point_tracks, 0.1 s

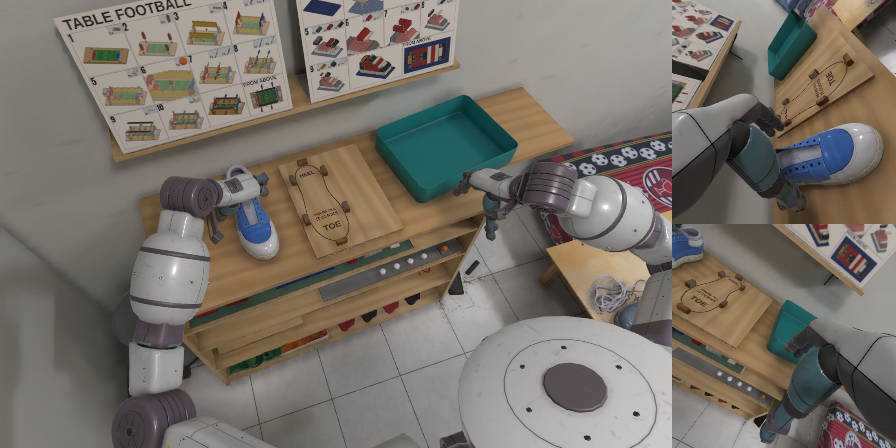R 346 -32 1046, 0 54 84, -37 -78 51, 119, tips 21 -14 152, 30 130 154, 6 130 155. L -247 -55 1112, -20 22 95, -78 56 -29, 109, tips 22 7 153, 30 -123 154, 6 -123 154. Base. Camera 1826, 0 -54 -84
0: (489.1, 179.8, 0.946)
1: (489.8, 232.4, 1.011)
2: (459.8, 189.5, 1.081)
3: (0.021, -0.014, 0.152)
4: (0.030, 0.130, 0.154)
5: (0.006, 0.130, 0.155)
10: (240.9, 188.8, 0.998)
11: (220.4, 215.8, 1.093)
12: (261.6, 189.3, 1.131)
13: (0.022, 0.007, 0.153)
14: (0.030, -0.123, 0.154)
15: (0.006, -0.123, 0.154)
base: (0.000, 0.000, 0.000)

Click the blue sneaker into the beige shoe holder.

0: (489.1, 179.8, 0.946)
1: (489.8, 232.3, 1.011)
2: (459.8, 189.5, 1.081)
10: (239.5, 182.8, 1.021)
11: (217.9, 201.8, 1.123)
12: (263.3, 184.8, 1.153)
13: (0.022, 0.006, 0.153)
14: (0.030, -0.122, 0.155)
